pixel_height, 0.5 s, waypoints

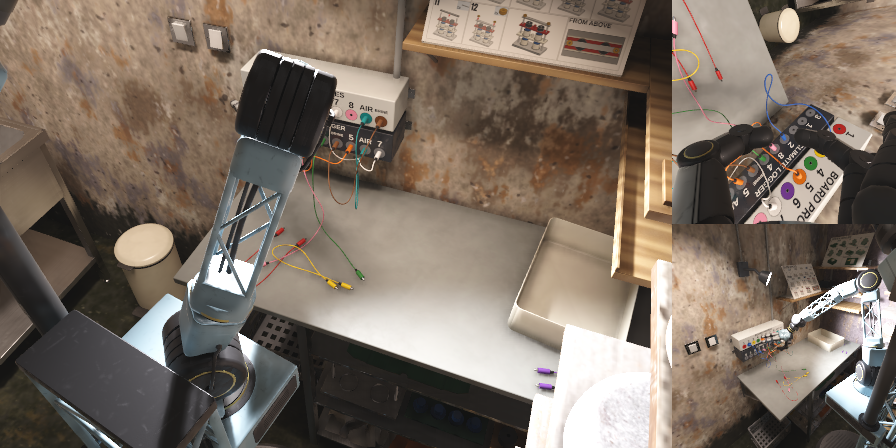R -192 878 1161, -29 76 58, -50 -64 59, 25, tips 0 -25 157, 30 124 157, 0 23 160, -30 125 157. Base. Camera 1239, -1 72 70, 100 2 0

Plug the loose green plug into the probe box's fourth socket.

R305181301473565491499t500500500i500500500m500501500r500500500 B500500500
